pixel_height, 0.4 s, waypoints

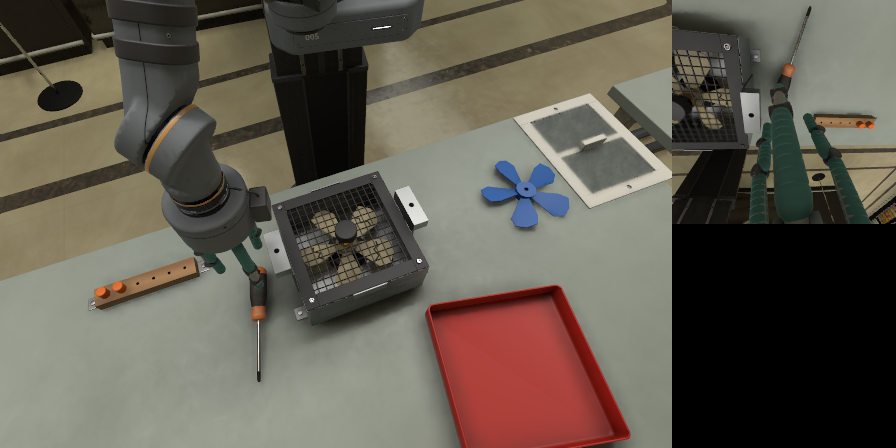R -172 561 255, 0 100 0, -38 0 -92, 66. Base. Camera 687, -4 86 50, 100 4 0

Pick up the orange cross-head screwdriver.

R249269100499502499500
